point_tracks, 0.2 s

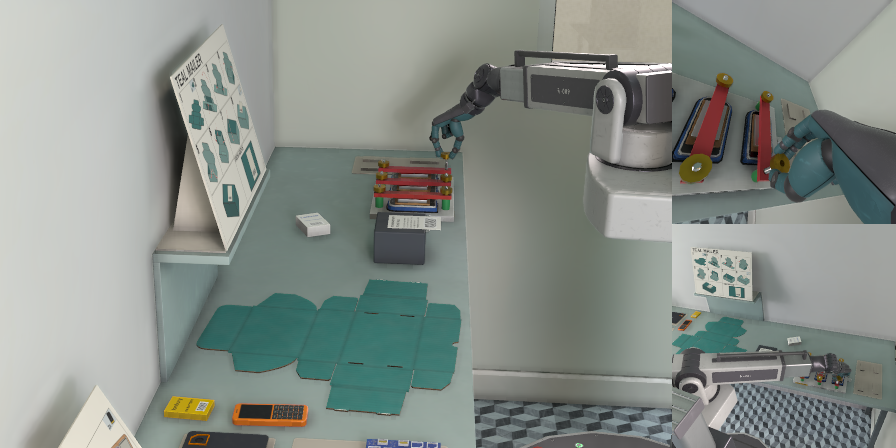R 279 -182 2773, 0 93 36, -82 -21 54, 20, tips 15 29 122, 24 63 122, 6 66 123, -7 29 64, -17 31 56. Base. Camera 941, 0 -93 -37
0: (446.4, 105.5, 2.730)
1: (451.5, 152.7, 2.763)
2: (437.8, 150.0, 2.784)
3: (0.015, 0.029, 0.122)
4: (0.024, 0.063, 0.122)
5: (0.006, 0.066, 0.123)
6: (-0.007, 0.029, 0.064)
7: (-0.017, 0.031, 0.056)
base: (0.000, 0.000, 0.000)

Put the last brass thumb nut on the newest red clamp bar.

0: (446.6, 106.7, 2.727)
1: (448.9, 153.1, 2.767)
2: (440.3, 151.2, 2.780)
3: (0.016, 0.047, 0.116)
4: (0.023, 0.056, 0.121)
5: (0.006, 0.055, 0.118)
6: (-0.008, 0.029, 0.062)
7: (-0.017, 0.031, 0.058)
